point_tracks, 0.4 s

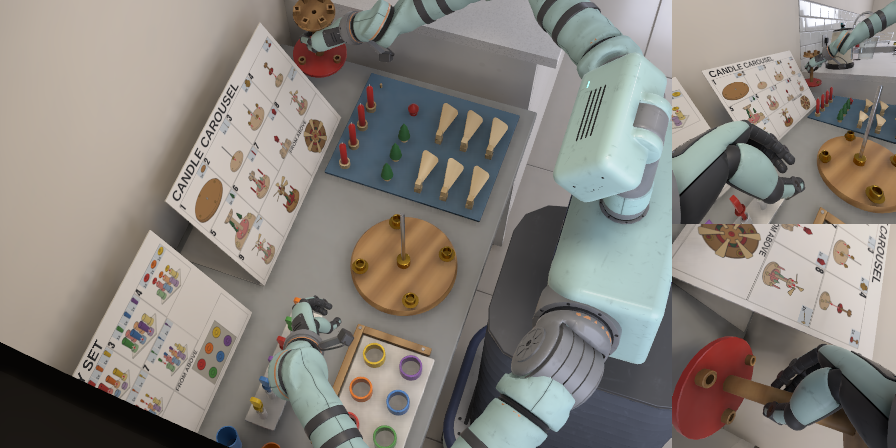R -40 -389 1897, -26 -32 91, -91 40 -12, 12, tips 13 24 104, 19 49 105, 3 48 105. L -10 156 1571, 56 3 83, 59 69 -42, 16, tips 13 -25 105, 18 -54 105, 3 -53 105. Base. Camera 2453, -8 -46 -89
0: (330.5, 43.7, 1.788)
1: (322.9, 32.5, 1.899)
2: (308.7, 38.3, 1.895)
3: (0.013, 0.024, 0.104)
4: (0.019, 0.049, 0.105)
5: (0.003, 0.048, 0.105)
10: (287.6, 318.0, 1.471)
11: (335.7, 321.5, 1.563)
12: (323.3, 306.0, 1.579)
13: (0.013, -0.025, 0.105)
14: (0.018, -0.054, 0.105)
15: (0.003, -0.053, 0.105)
base: (0.000, 0.000, 0.000)

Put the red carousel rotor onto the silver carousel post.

0: (334.5, 43.0, 1.779)
1: (323.9, 32.8, 1.890)
2: (315.0, 36.4, 1.887)
3: (0.013, 0.040, 0.099)
4: (0.017, 0.039, 0.101)
5: (0.004, 0.042, 0.102)
10: (287.6, 317.9, 1.471)
11: (335.7, 321.4, 1.563)
12: (323.2, 305.8, 1.579)
14: (0.018, -0.053, 0.106)
